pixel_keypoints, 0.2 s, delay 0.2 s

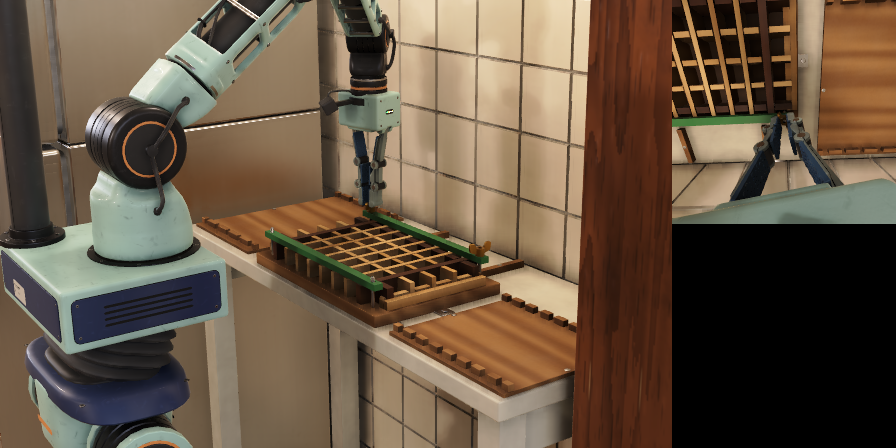R 61 -53 1892, 2 96 28, -71 -19 68, 12. Base. Camera 590, -3 -96 -29

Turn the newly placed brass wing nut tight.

R532355500533457501533452499
